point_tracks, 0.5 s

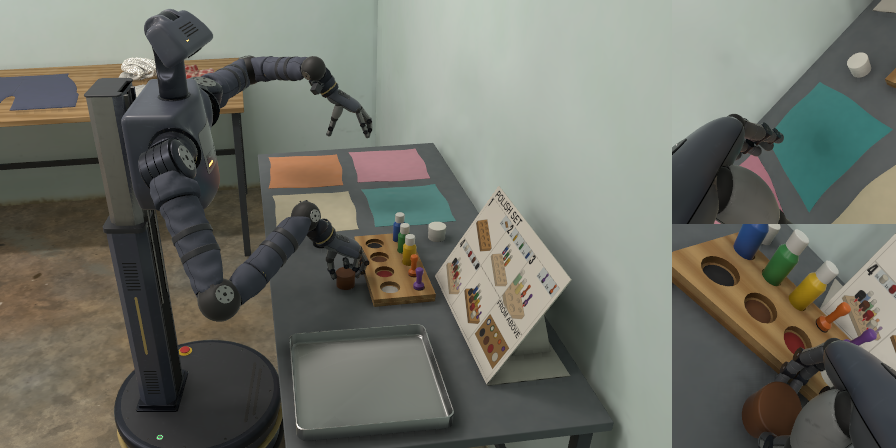R 25 129 1823, 1 87 50, 97 -14 22, 45, tips 15 16 124, 24 76 125, 6 76 125, -10 40 61, -21 39 55. L 38 -277 2117, 1 86 51, -100 -4 8, 96, tips 15 12 123, 21 -106 124, 4 -106 125, -13 -107 122, -28 -104 102. Base. Camera 1070, -1 -86 -50
0: (344.6, 232.8, 1.763)
1: (332.8, 273.8, 1.816)
2: (356.5, 270.1, 1.830)
3: (0.015, 0.016, 0.124)
4: (0.024, 0.076, 0.125)
5: (0.006, 0.076, 0.125)
6: (-0.010, 0.040, 0.061)
7: (-0.021, 0.039, 0.055)
10: (347.4, 94.6, 2.056)
11: (328.5, 131.7, 2.122)
12: (366.4, 132.7, 2.112)
13: (0.015, 0.012, 0.123)
14: (0.021, -0.106, 0.124)
15: (0.004, -0.106, 0.125)
16: (-0.013, -0.107, 0.122)
17: (-0.028, -0.104, 0.102)
base: (0.000, 0.000, 0.000)

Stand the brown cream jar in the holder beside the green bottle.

0: (345.1, 226.9, 1.755)
1: (335.9, 267.8, 1.810)
2: (354.3, 265.0, 1.821)
3: (0.016, 0.034, 0.121)
4: (0.023, 0.067, 0.124)
5: (0.006, 0.067, 0.123)
6: (-0.011, 0.042, 0.057)
7: (-0.021, 0.041, 0.051)
